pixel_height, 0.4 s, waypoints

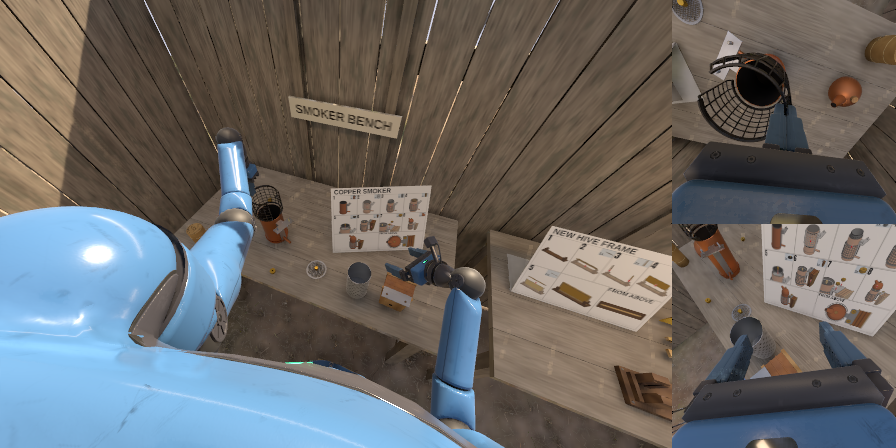R 212 648 355, -43 64 63, 83 0 56, 94. L -338 623 647, 1 100 -1, -97 1 25, 4. Base. Head 23 52. Camera 904, 0 79 61, 100 0 0

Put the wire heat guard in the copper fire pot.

R400259256 L253198236500500500496 B500500500
